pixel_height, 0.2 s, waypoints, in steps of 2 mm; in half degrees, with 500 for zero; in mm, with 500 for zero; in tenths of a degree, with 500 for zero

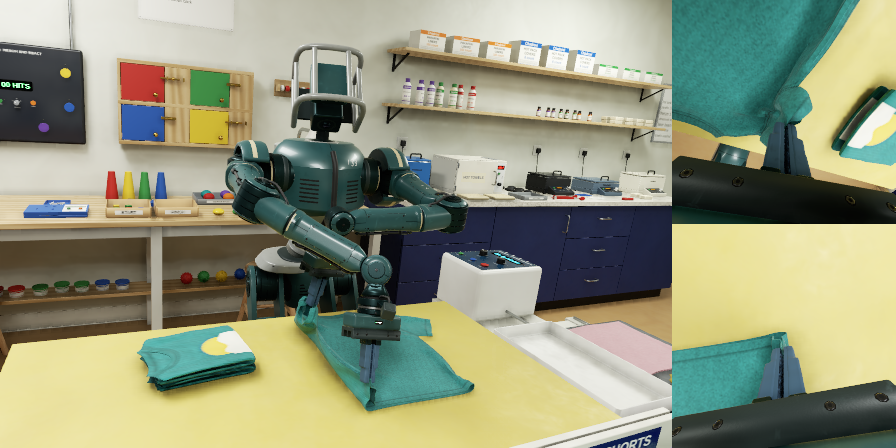R 105 510 859, -2 93 -37, -89 -18 -41, 3. L -19 465 1111, -23 97 -4, -73 -20 -65, 3. Base. Camera 1368, 2 23 97, 100 -8 0

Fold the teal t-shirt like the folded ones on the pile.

R372373431499499504497 L323297454497500504498 B500500500
